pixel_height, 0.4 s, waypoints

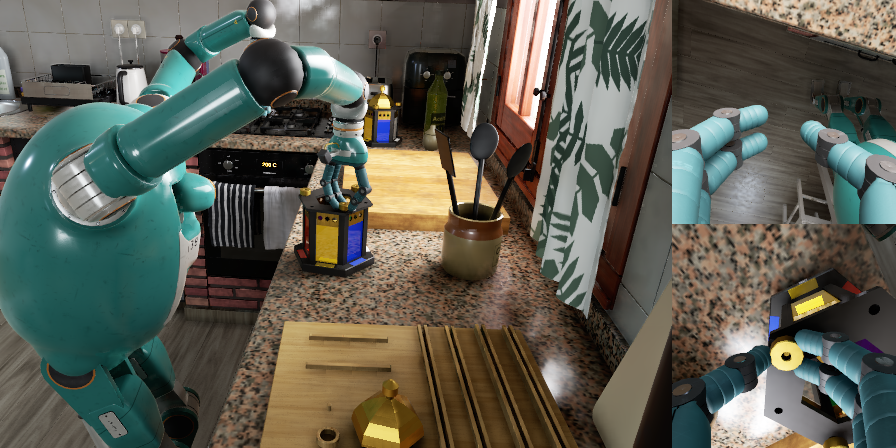R 32 414 1073, 0 100 0, -81 0 59, 15, tips 0 -17 145, 12 16 146, -12 14 145. L -181 300 1442, 0 100 0, 13 0 -99, 24, tips 0 21 146, 12 -20 146, -12 -20 147. Base. Camera 580, 1 40 92, 100 -3 0

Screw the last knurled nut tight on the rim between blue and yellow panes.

R344202166500600501486t500513495i500491497m500493497 L263108281500500500499t500500500i500500500m500501500 B500500500
